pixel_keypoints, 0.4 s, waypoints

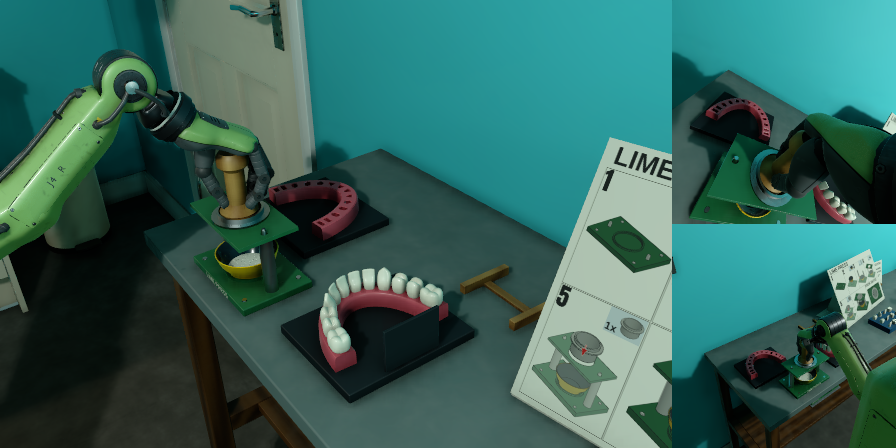R -135 -40 979, 12 85 51, 94 -27 23, 20, tips 15 27 124, 22 63 126, 4 62 123, -13 57 122. Base. Camera 589, -7 -86 -51

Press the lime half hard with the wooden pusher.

R389365514395486513412480510t503528490i498484495m500491498r500500500 B500500500
